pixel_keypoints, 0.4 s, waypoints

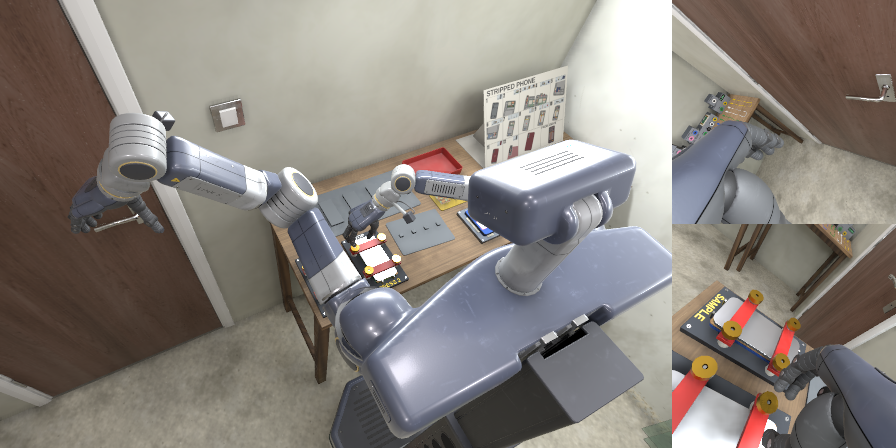R 78 45 1184, -4 60 80, -92 28 -26, 38, tips 15 20 124, 24 73 125, 6 73 125, -10 41 66, -21 39 60. L -369 -4 675, -4 60 80, 98 17 -8, 96, tips 15 12 123, 21 -106 124, 4 -106 125, -13 -107 122, -28 -104 102. Base. Camera 1919, 4 -60 -80

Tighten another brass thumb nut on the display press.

R523495513525519519512540504t500500500i501500500m500501500r500500500l500500500 L259424500 B500500500
